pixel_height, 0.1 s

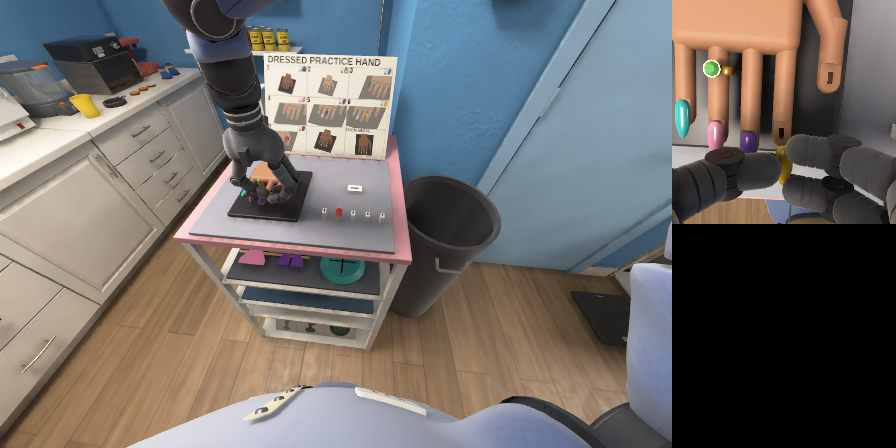R -152 348 400, 1 100 6, 99 -1 -12, 2, tips 0 -14 158, 15 11 160, -15 10 160. Camera 431, 0 74 67, 100 0 0

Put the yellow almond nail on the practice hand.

R269196083500500500498t500503498i500497499m500497498
